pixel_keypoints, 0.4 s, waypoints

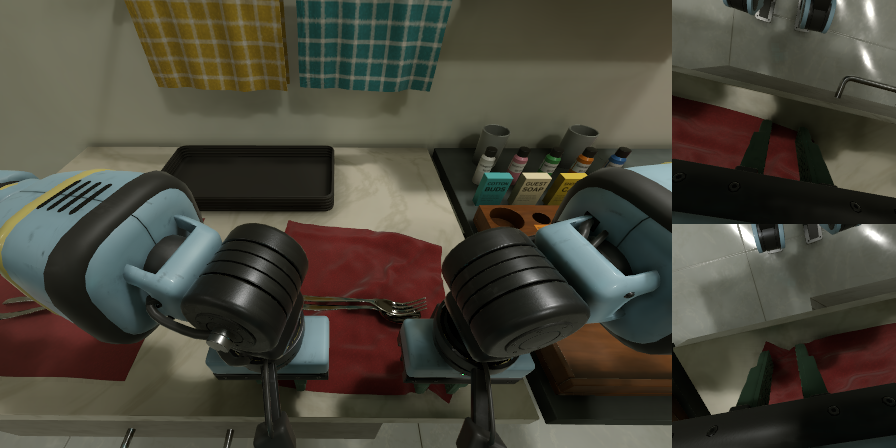R 123 195 355, 0 71 71, -100 -1 1, 27. L -63 193 358, 0 71 70, -100 0 -1, 28. Base. Head 0 45. Camera 1203, 0 -71 -71

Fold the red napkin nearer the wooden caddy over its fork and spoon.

R626675506613735504580735504 L435669506434731504466731504 B500500500
